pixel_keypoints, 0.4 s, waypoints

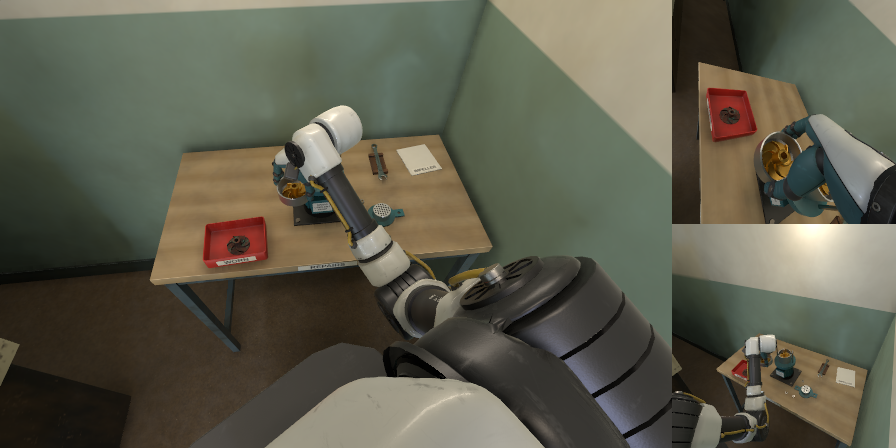R -94 -84 720, 0 58 81, -81 -47 34, 75, tips 16 5 125, 24 98 127, 5 92 126, -10 43 56, -22 42 51. Base. Head -36 54. Camera 732, 0 -59 -81

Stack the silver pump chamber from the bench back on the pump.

R468307482485391484460368484t499521498i499494501m500487499r500500500l501499500 B500500500
